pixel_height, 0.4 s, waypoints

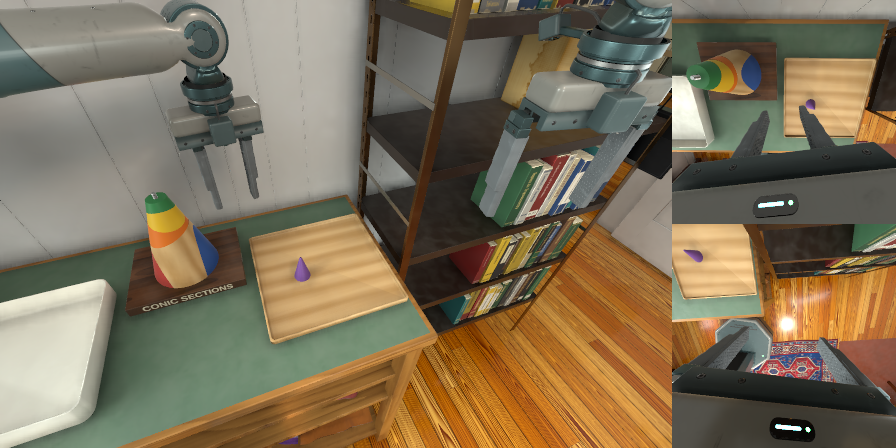R 280 268 343, 1 100 0, 99 -1 14, 128. L -184 347 459, -1 100 0, 88 1 48, 56. Base. Camera 577, 0 67 74, 100 0 0

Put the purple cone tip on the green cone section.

R535200309500500500500 L298244106500470499500 B500500500
